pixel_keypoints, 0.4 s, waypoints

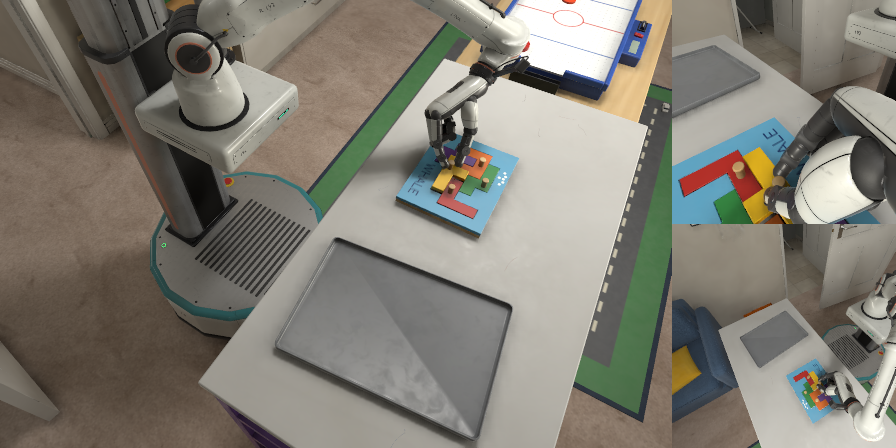R 275 -153 1084, 8 94 33, -99 11 -7, 2, tips 21 50 177, 22 82 179, 9 64 89, -14 61 79, -31 60 72. Base. Camera 856, 0 -58 -82

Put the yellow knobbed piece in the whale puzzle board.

R614327500616403499610404500t501509497i502491497m500500500r500500500l501500500 B500500500
